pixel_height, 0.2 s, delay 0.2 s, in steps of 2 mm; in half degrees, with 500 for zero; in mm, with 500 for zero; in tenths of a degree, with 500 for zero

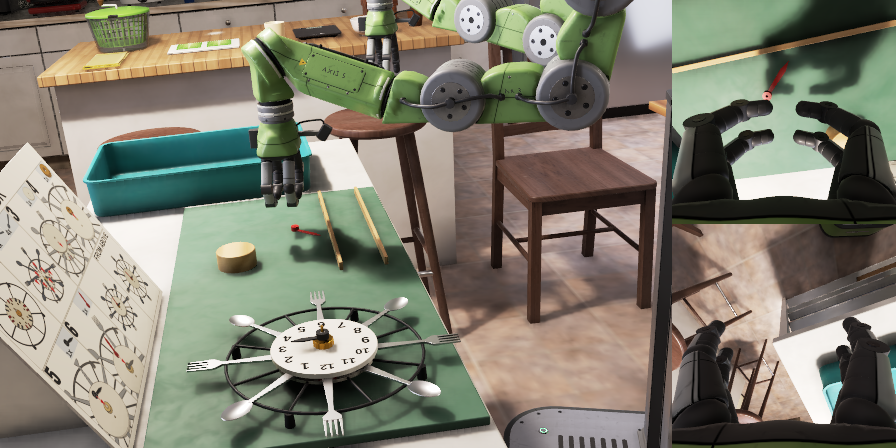R 83 378 1885, 0 100 0, -23 0 -97, 126, tips 18 -74 147, 18 74 147, -18 74 147, -18 -74 147. L -125 470 1295, 0 100 -1, -9 -1 -100, 22, tips 18 19 131, 18 -19 131, -18 -19 131, -18 19 130. Base. Camera 1362, -3 37 93, 100 8 0

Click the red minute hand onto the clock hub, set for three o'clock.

R383073492500500500500i500500500m500500500r500500500 L284214429500535500499t500500500i500499500m500500500r500500500 B500500500
